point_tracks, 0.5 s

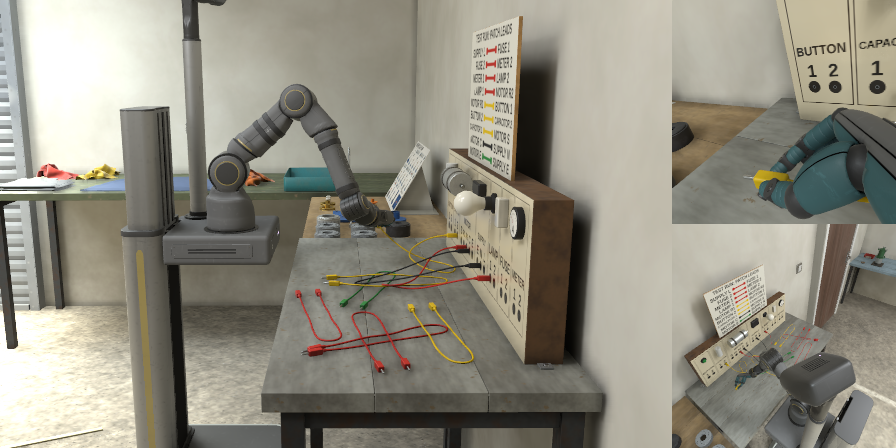R 124 3 1973, -15 35 92, 98 -5 18, 0, tips 14 32 104, 13 49 105, 5 34 54. Base. Camera 499, 0 -98 -21
0: (386.6, 208.8, 1.862)
1: (374.2, 224.3, 1.971)
2: (380.9, 223.9, 1.974)
3: (0.014, 0.032, 0.104)
4: (0.013, 0.049, 0.105)
5: (0.005, 0.034, 0.054)
base: (0.000, 0.000, 0.000)

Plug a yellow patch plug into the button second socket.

0: (377.7, 202.4, 1.881)
1: (390.8, 218.2, 1.984)
2: (397.0, 218.9, 1.974)
3: (0.017, 0.060, 0.088)
4: (0.019, 0.020, 0.089)
